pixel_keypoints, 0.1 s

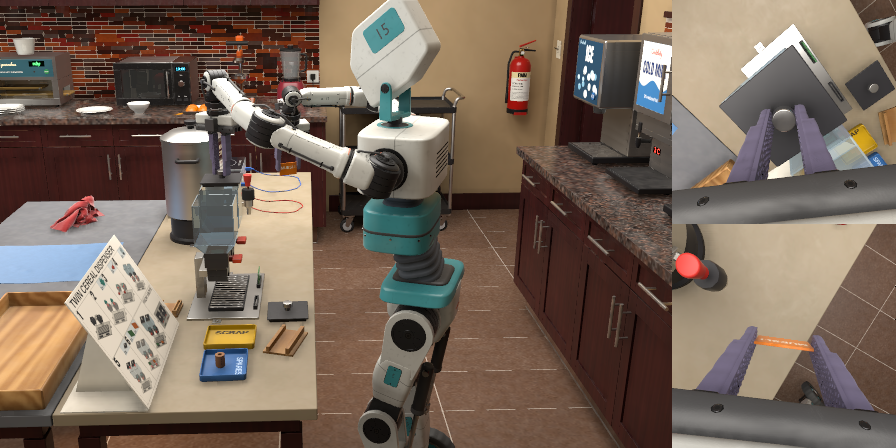R -169 -205 2622, -8 87 49, 92 -13 38, 63. L -333 -155 2157, 1 95 31, 89 13 -45, 26. Base. Camera 1713, 0 -95 -32

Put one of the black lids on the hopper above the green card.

R453365500441414501461410499 L381362502386424504381423499 B500500500
